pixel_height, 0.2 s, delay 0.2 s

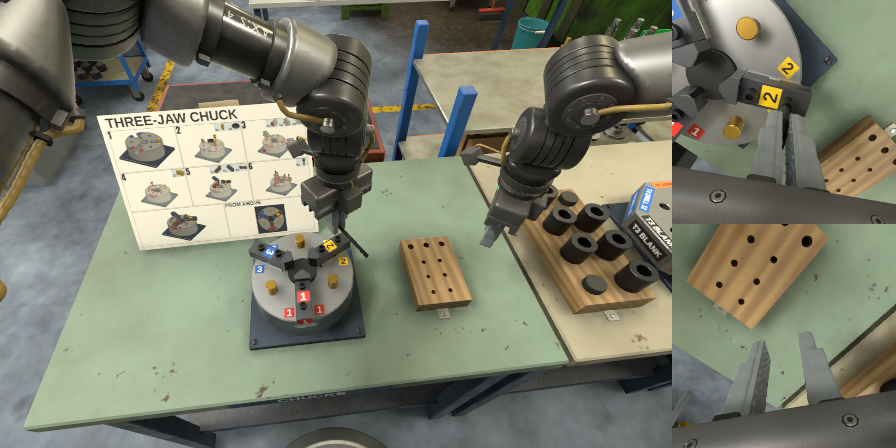R 278 476 355, 0 100 0, 50 0 87, 26. L 1 473 374, -1 100 -1, 80 1 60, 5. Base. Camera 647, 0 78 62, 100 0 0

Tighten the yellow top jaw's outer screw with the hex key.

R489232171 L336224174501504499495 B500500500
